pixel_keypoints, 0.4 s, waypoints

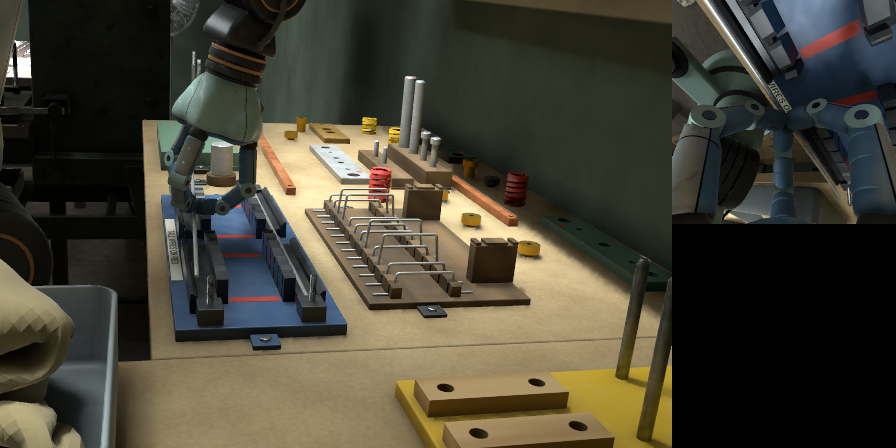R -157 -14 859, -33 92 22, 66 39 -64, 1, tips 0 -8 132, 9 5 132, -6 3 132. Base. Camera 304, 7 -95 -30

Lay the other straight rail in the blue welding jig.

R388340510352493505360501509t500502498i494497496m505498496 B500500500
